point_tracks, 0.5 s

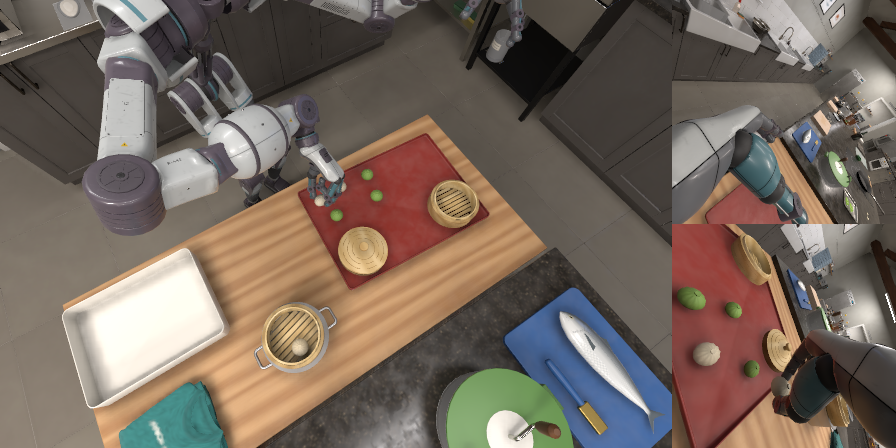R -46 -77 988, -24 73 64, 84 49 -24, 15, tips 22 34 153, 23 83 154, 9 55 79. L 379 -487 814, -28 96 -5, -94 -29 -20, 119, tips 21 14 152, 30 -130 154, 6 -130 154. Base. Camera 996, 0 -38 -92
0: (329.0, 162.8, 0.911)
1: (314.8, 194.2, 0.992)
2: (324.4, 199.7, 0.984)
3: (0.022, 0.034, 0.153)
4: (0.023, 0.083, 0.154)
5: (0.009, 0.055, 0.079)
10: (502.6, -21.4, 0.821)
11: (465.8, 11.9, 0.800)
12: (513.7, 35.0, 0.828)
13: (0.021, 0.014, 0.152)
14: (0.030, -0.130, 0.154)
15: (0.006, -0.130, 0.154)
base: (0.000, 0.000, 0.000)

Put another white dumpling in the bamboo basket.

0: (325.2, 193.8, 0.811)
1: (306.9, 222.1, 0.896)
2: (311.3, 227.5, 0.889)
3: (0.023, 0.042, 0.151)
4: (0.024, 0.076, 0.153)
10: (502.8, -20.9, 0.821)
11: (465.9, 12.4, 0.800)
12: (513.8, 35.5, 0.828)
13: (0.021, 0.013, 0.152)
